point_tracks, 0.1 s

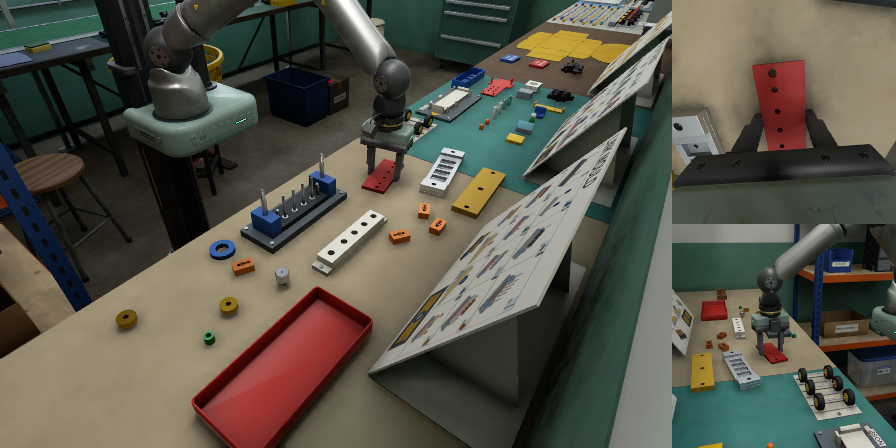R 115 -124 959, 0 78 63, -89 -29 36, 56. Camera 516, 0 -78 -63
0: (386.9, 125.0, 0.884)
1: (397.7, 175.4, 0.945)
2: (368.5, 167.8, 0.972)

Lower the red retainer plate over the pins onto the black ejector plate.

0: (387.0, 123.4, 0.881)
1: (395.9, 173.4, 0.944)
2: (370.5, 166.9, 0.968)
